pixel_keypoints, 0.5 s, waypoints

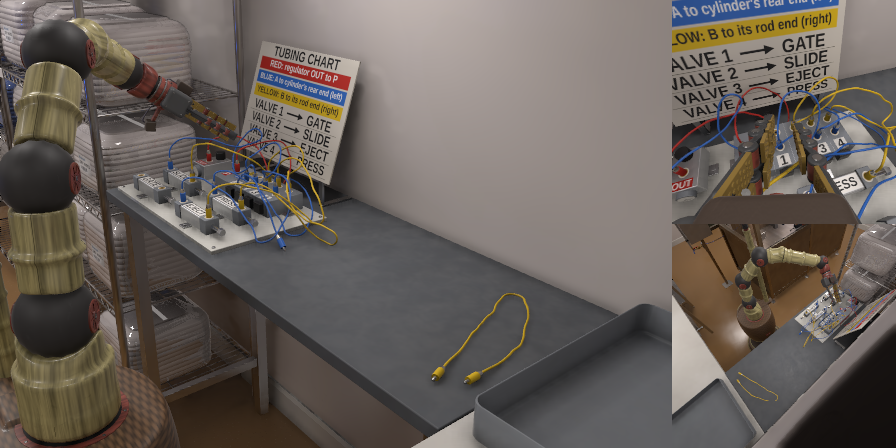R -264 -224 1681, 74 42 53, 40 35 -84, 24. Camera 635, 0 -92 -39

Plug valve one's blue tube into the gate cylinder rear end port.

R355282431388324444397329446
